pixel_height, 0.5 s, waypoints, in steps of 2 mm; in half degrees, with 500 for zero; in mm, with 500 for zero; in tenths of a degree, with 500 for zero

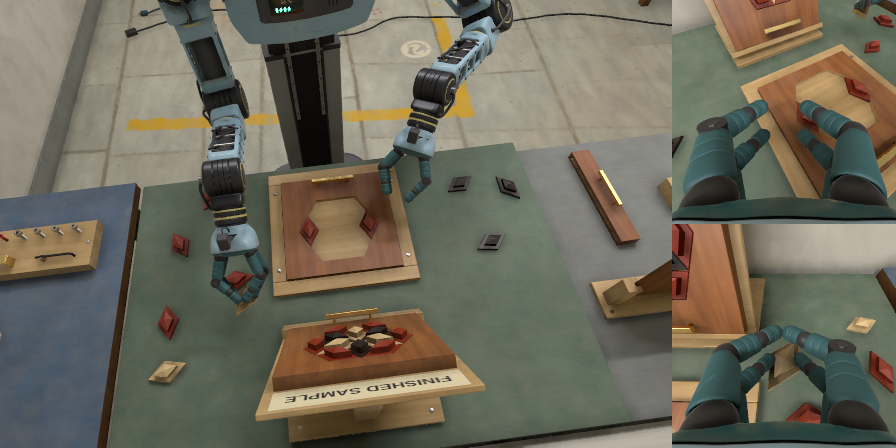R -204 727 260, 11 57 -81, -99 0 -14, 0, tips 19 -9 128, 19 6 127, -19 18 131, -19 -17 131. L 102 727 482, -32 60 -73, -92 0 40, 32, tips 19 24 131, 19 -24 131, -19 -24 131, -19 24 131. Base. Camera 1653, -4 87 49, 100 4 0

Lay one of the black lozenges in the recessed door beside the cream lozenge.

R286263464500436500501t500500500i500500500m500488496r500513495 L462164457500503500501t500500500i500500500m500499500r500499500 B500500500
